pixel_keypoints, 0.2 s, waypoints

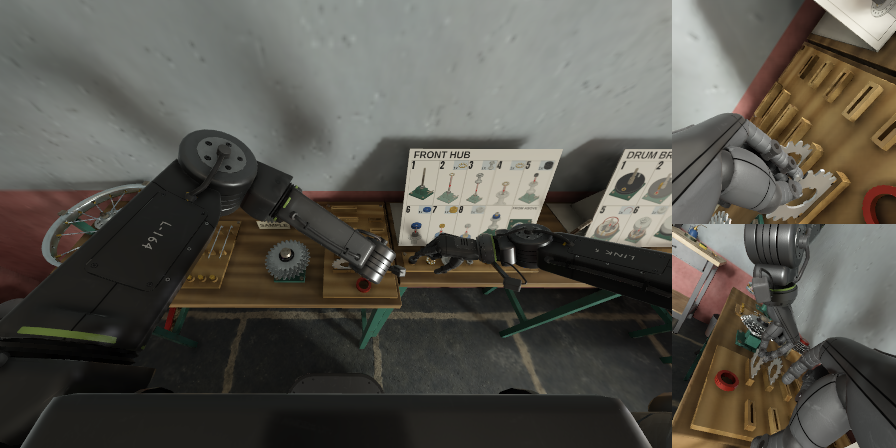R 226 99 555, -42 56 72, -85 -52 -10, 36, tips 13 6 104, 13 73 105, 5 37 63, -8 34 56, -18 33 50. L 45 97 619, -21 59 78, -1 79 -61, 0, tips 13 -33 104, 20 -42 105, 6 -43 105, -8 -34 52, -17 -33 46. Base. Head 0 52. Camera 1475, 0 -61 -79

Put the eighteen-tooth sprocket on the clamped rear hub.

R631522500599567499580550499t500500500i500500500m500500500r500500499l500500499 L528511486515553487515543487t502485494i498508496m499506497r500500499l500500499 B500501500 E503499
